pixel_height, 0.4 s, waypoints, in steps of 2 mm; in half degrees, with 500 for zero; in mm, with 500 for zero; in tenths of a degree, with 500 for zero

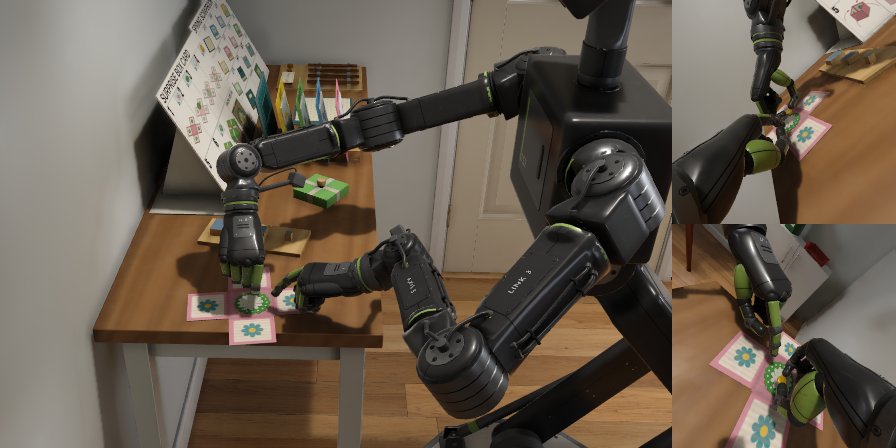R -131 804 1093, 0 100 -3, 13 -3 -99, 4, tips 18 33 107, 18 58 108, 6 45 62, -10 43 56, -22 42 51. L -36 812 1042, -34 94 8, 92 35 -20, 0, tips 33 -78 95, 29 -109 122, 5 -40 64, -10 -38 58, -22 -37 55. Base. Camera 1626, 1 52 85, 100 -2 0

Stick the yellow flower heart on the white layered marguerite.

R250296407499500501496t500505498i501494497m500499500r500500500l501499500 L306311407t500500500i500501500m500500500r500500500l501500500 B500500500
